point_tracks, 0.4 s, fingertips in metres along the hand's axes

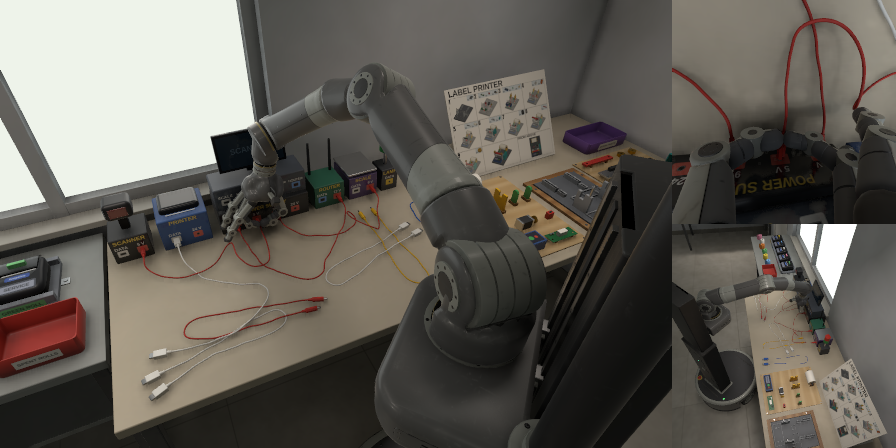R -220 5 1250, -16 82 54, -89 12 -44, 0, tips 0 -13 159, 30 98 175, 0 9 161, -30 95 177. Base. Camera 816, -2 -78 -63
0: (261.7, 188.8, 1.185)
1: (262.1, 224.4, 1.255)
2: (255.4, 225.3, 1.246)
3 thumb: (0.000, -0.013, 0.159)
4 index: (0.030, 0.098, 0.175)
5 middle: (0.000, 0.009, 0.161)
6 ring: (-0.030, 0.095, 0.177)
base: (0.000, 0.000, 0.000)

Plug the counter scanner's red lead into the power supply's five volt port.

0: (260.6, 185.1, 1.194)
1: (261.1, 220.4, 1.265)
2: (254.2, 221.2, 1.256)
3 thumb: (0.000, -0.007, 0.155)
5 middle: (0.000, 0.000, 0.156)
6 ring: (-0.030, 0.094, 0.177)
